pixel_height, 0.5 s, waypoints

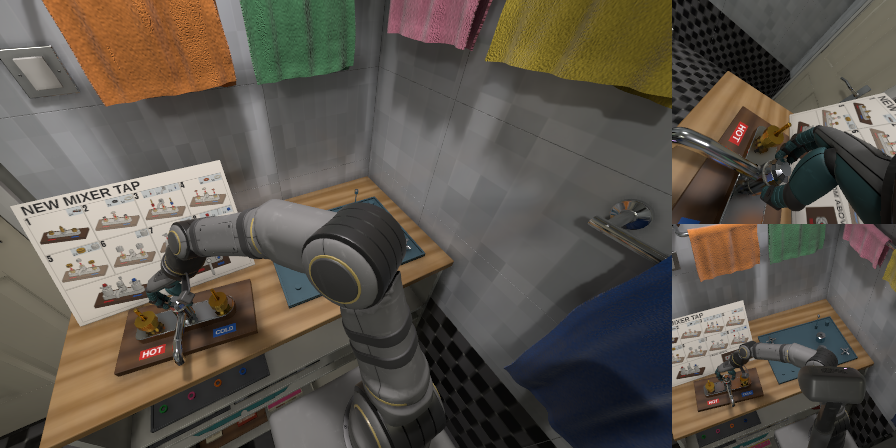R -341 521 300, 2 100 0, -100 2 1, 34, tips 13 16 104, 20 62 105, 5 62 105. Base. Camera 623, 0 69 72, 100 0 0

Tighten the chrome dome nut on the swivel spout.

R176300104499454502499t500500499i500500500m500499500 B500500500
